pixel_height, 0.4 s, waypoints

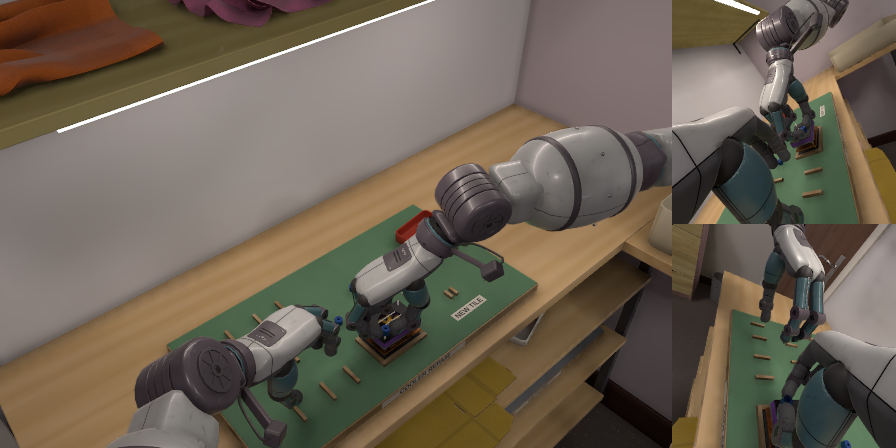R 49 729 631, -5 100 -1, -99 -5 -16, 1, tips 24 42 133, 27 71 135, 9 55 79. L -62 702 543, 17 94 30, -48 34 -81, 62, tips 21 -17 153, 34 -98 154, 9 -99 154. Base. Camera 799, -2 63 78, 100 3 0

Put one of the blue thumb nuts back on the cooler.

R383330074500500500499t500503499i501497499m500500500 L308368097t500501500i500500500m500500500 B500500500
